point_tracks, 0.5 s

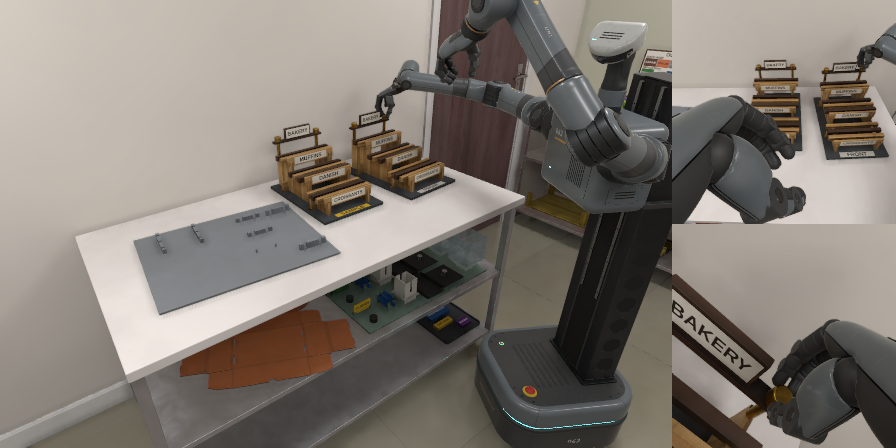R 214 -481 1926, 1 86 50, -70 -35 62, 15, tips 16 33 122, 25 65 123, 6 65 124, -13 42 57. L 320 -386 1113, 39 55 73, 81 16 -56, 29, tips 17 -24 123, 26 -70 125, 6 -70 124, -15 -70 121. Base. Camera 728, -3 -88 -48
0: (385.2, 85.6, 1.865)
1: (386.9, 114.3, 1.915)
2: (380.7, 112.7, 1.937)
3: (0.016, 0.033, 0.122)
4: (0.025, 0.065, 0.123)
5: (0.006, 0.065, 0.124)
6: (-0.013, 0.042, 0.057)
10: (451.9, 29.4, 1.024)
11: (470.8, 70.6, 1.099)
12: (451.9, 71.2, 1.126)
13: (0.017, -0.024, 0.123)
14: (0.026, -0.070, 0.125)
15: (0.006, -0.070, 0.124)
16: (-0.015, -0.070, 0.121)
base: (0.000, 0.000, 0.000)

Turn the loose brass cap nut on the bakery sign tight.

0: (384.7, 85.7, 1.865)
1: (384.7, 114.2, 1.918)
2: (382.6, 113.0, 1.934)
3: (0.019, 0.055, 0.114)
4: (0.024, 0.056, 0.121)
5: (0.006, 0.052, 0.119)
6: (-0.013, 0.041, 0.058)
10: (452.1, 29.3, 1.025)
11: (470.9, 70.5, 1.099)
12: (452.1, 71.1, 1.126)
14: (0.025, -0.069, 0.125)
16: (-0.014, -0.071, 0.121)
